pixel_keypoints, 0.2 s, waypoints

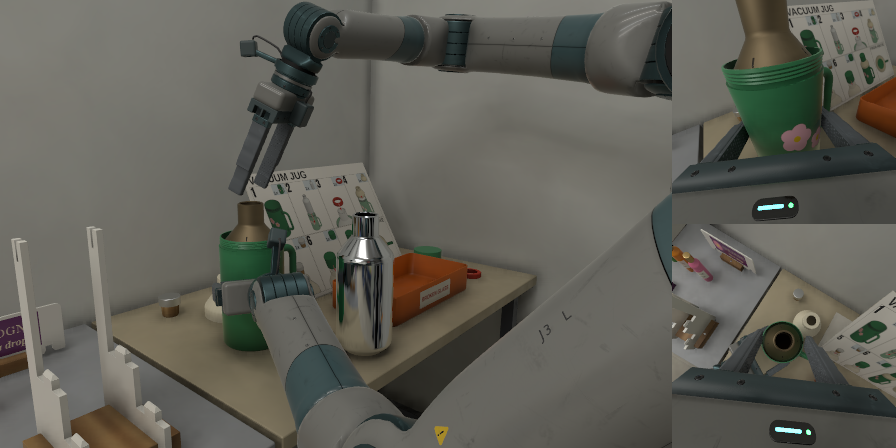R -142 -69 834, -42 85 32, 31 -19 93, 76. L -151 112 894, -32 4 95, 95 -6 32, 109. Camera 387, 0 -98 -21

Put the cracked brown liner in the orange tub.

R439378515400480522423468507 L427601500447586498381597501
